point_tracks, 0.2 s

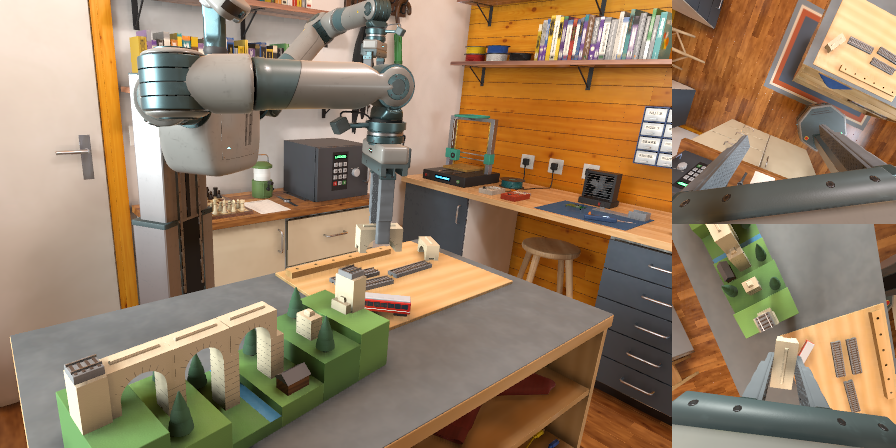R 79 17 855, -3 96 29, -19 -29 94, 36. L 121 -431 1553, -4 96 29, -35 26 -90, 128. Base. Camera 470, 4 -96 -29
0: (382.0, 167.4, 0.820)
1: (382.3, 237.1, 0.829)
2: (374.0, 227.7, 0.881)
10: (373.8, 55.4, 1.518)
11: (365.0, 93.7, 1.486)
12: (377.4, 93.4, 1.620)
base: (0.000, 0.000, 0.000)

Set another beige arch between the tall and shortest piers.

0: (356.4, 170.7, 0.770)
1: (355.4, 241.3, 0.796)
2: (350.6, 237.7, 0.814)
10: (373.8, 55.4, 1.519)
11: (365.1, 93.8, 1.487)
12: (377.5, 93.4, 1.620)
